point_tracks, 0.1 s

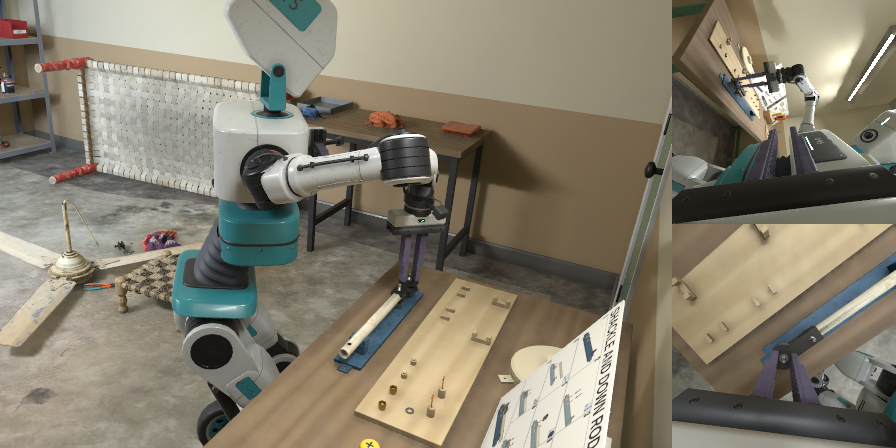R 176 123 1396, -7 92 38, -95 5 -30, 22. L -27 -165 1599, 22 39 -89, 6 -92 -39, 24. Base. Camera 701, 6 -92 -38
0: (414.3, 228.4, 1.350)
1: (416.2, 273.6, 1.402)
2: (400.3, 275.0, 1.389)
10: (316.9, 151.0, 1.707)
11: (325.7, 155.5, 1.591)
12: (324.9, 170.7, 1.608)
base: (0.000, 0.000, 0.000)

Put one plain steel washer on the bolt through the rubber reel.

0: (414.2, 228.4, 1.350)
1: (417.5, 273.4, 1.403)
2: (399.1, 275.1, 1.388)
10: (316.8, 151.0, 1.707)
11: (325.7, 155.5, 1.591)
12: (324.9, 170.7, 1.608)
